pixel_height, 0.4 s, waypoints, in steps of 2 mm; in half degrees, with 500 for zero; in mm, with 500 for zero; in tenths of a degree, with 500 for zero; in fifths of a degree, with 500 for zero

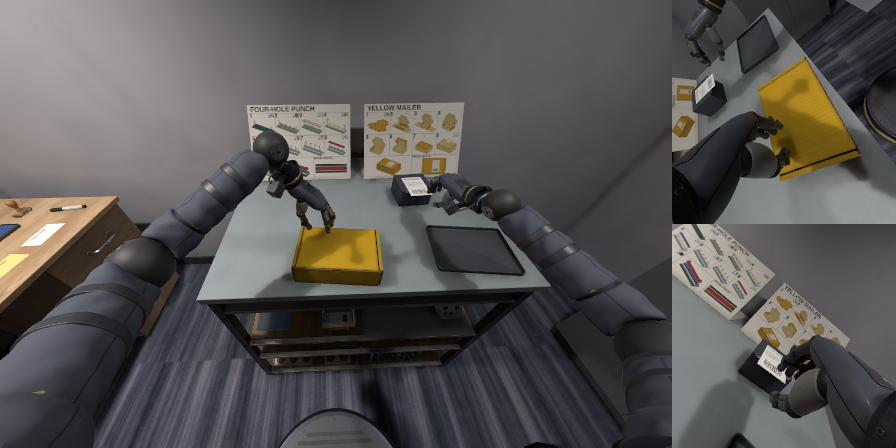R 310 432 569, -11 86 50, -19 -51 84, 30, tips 15 24 125, 21 70 126, 4 69 126, -13 70 121, -27 72 110. L -79 426 431, -24 97 -3, -96 -24 -11, 38, tips 16 -53 119, 21 -107 124, 4 -106 125, -13 -107 121, -28 -105 102. Base. Head -2 44. Camera 1410, 0 69 72, 100 0 0

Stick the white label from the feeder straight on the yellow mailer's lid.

R427201472552514509501t500500500i500500500m500500500r500500501l500500500 L306226491500500500499t501499499i500500500m500501500r500501500l500500501 B500500500
